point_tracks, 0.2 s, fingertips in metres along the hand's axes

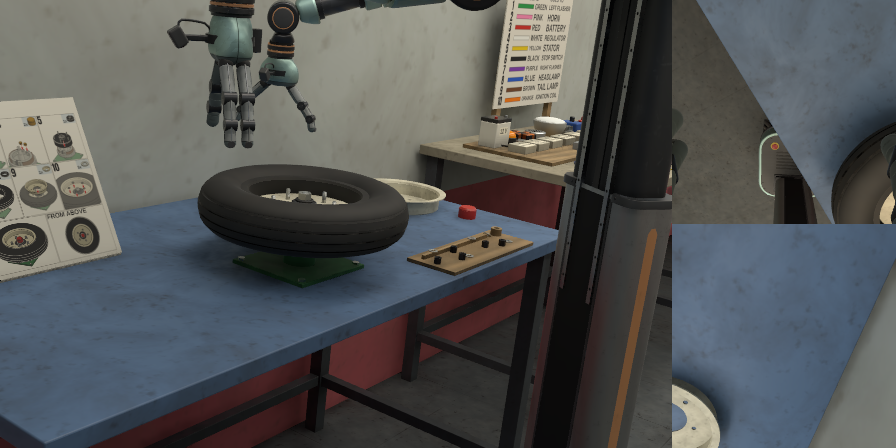R -136 -227 2003, -10 95 30, -93 -19 30, 126, tips 0 -88 137, 12 87 139, -12 87 138. L -151 -134 1215, -9 96 27, -35 -28 89, 126, tips 0 75 145, 12 -74 147, -12 -74 147. Base. Camera 528, 9 -96 -27
0: (278.3, 68.5, 1.967)
1: (304.3, 127.1, 1.981)
2: (244.8, 116.9, 2.025)
3 thumb: (0.000, -0.088, 0.137)
4 index: (0.012, 0.087, 0.139)
5 middle: (-0.012, 0.087, 0.138)
10: (229.2, 35.4, 1.183)
11: (212.2, 115.5, 1.281)
12: (238.0, 135.4, 1.150)
13 thumb: (0.000, 0.075, 0.145)
14 index: (0.012, -0.074, 0.147)
15 middle: (-0.012, -0.074, 0.147)
base: (0.000, 0.000, 0.000)

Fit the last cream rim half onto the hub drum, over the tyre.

0: (291.4, 73.6, 1.981)
1: (316.6, 132.0, 1.991)
2: (259.0, 121.4, 2.044)
3 thumb: (0.000, -0.083, 0.140)
4 index: (0.012, 0.081, 0.143)
5 middle: (-0.012, 0.082, 0.141)
10: (229.5, 35.2, 1.183)
11: (212.4, 115.2, 1.281)
12: (238.2, 135.1, 1.151)
